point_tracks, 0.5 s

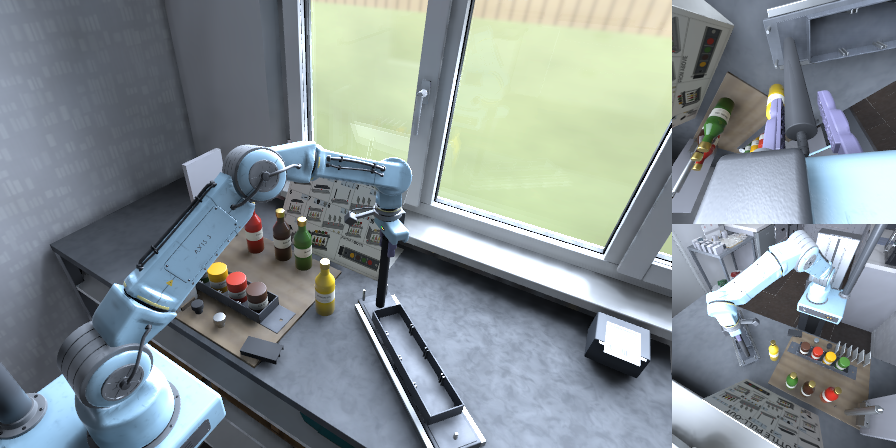R 124 49 1021, -1 82 58, 35 54 -76, 34. Base. Camera 886, 1 -81 -58
0: (387.2, 202.7, 0.951)
1: (378.7, 236.3, 1.041)
2: (388.0, 248.5, 1.000)
base: (0.000, 0.000, 0.000)

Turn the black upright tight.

0: (383.6, 205.8, 0.940)
1: (369.3, 244.8, 1.012)
2: (390.6, 246.3, 1.008)
